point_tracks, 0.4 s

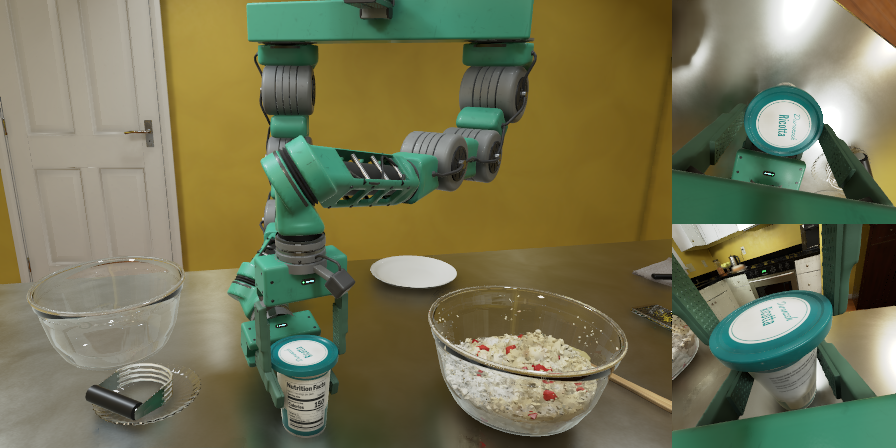R -40 230 730, 40 50 -77, -91 12 -40, 68. L -44 173 724, 0 96 29, -91 13 -39, 95. Base. Camera 488, 0 -96 -29
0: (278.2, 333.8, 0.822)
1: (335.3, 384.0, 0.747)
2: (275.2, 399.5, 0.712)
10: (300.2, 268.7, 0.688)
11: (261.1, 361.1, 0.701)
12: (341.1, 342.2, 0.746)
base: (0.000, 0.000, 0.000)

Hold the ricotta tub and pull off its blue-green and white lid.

0: (278.0, 334.1, 0.823)
1: (332.4, 385.1, 0.746)
2: (278.0, 399.2, 0.714)
10: (299.9, 252.7, 0.682)
11: (263.6, 345.5, 0.696)
12: (338.4, 328.7, 0.738)
